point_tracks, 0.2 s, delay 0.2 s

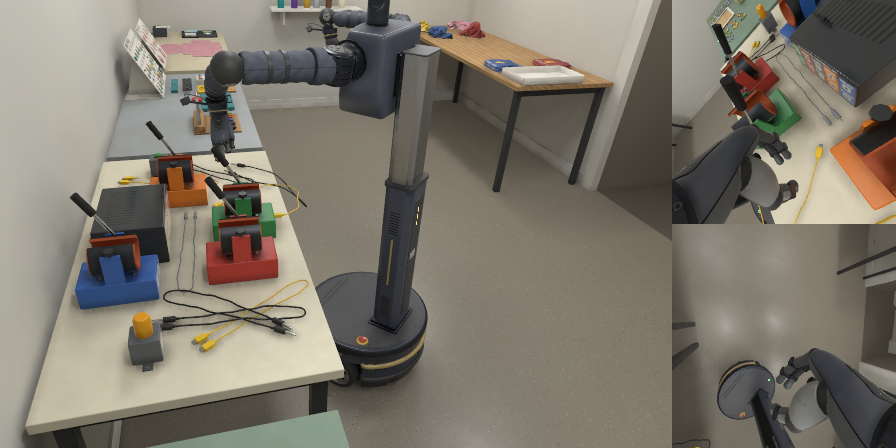R -26 -671 2214, -14 97 -18, 49 23 84, 28, tips 15 25 124, 24 68 125, 6 68 126, -10 40 66, -21 39 60. L -401 -240 1741, -6 65 76, -22 -75 62, 30, tips 15 -24 124, 23 -69 125, 6 -69 125, -10 -40 66, -21 -39 60. Base. Camera 1711, 4 -85 -52
0: (333.1, 45.2, 2.236)
1: (326.4, 67.3, 2.194)
2: (331.9, 72.6, 2.234)
3: (0.015, 0.025, 0.124)
4: (0.024, 0.068, 0.125)
5: (0.006, 0.068, 0.126)
6: (-0.010, 0.040, 0.066)
7: (-0.021, 0.039, 0.060)
10: (214.6, 125.9, 1.650)
11: (218.4, 148.8, 1.756)
12: (219.4, 158.4, 1.726)
13: (0.015, -0.024, 0.124)
14: (0.023, -0.069, 0.125)
15: (0.006, -0.069, 0.125)
16: (-0.010, -0.040, 0.066)
17: (-0.021, -0.039, 0.060)
base: (0.000, 0.000, 0.000)

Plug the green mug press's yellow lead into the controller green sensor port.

0: (333.1, 45.2, 2.236)
1: (326.3, 67.3, 2.194)
2: (331.8, 72.6, 2.234)
3: (0.014, 0.025, 0.125)
5: (0.006, 0.068, 0.125)
10: (224.0, 142.9, 1.727)
11: (218.4, 170.9, 1.804)
12: (225.2, 177.2, 1.774)
13: (0.015, -0.024, 0.125)
16: (-0.010, -0.040, 0.067)
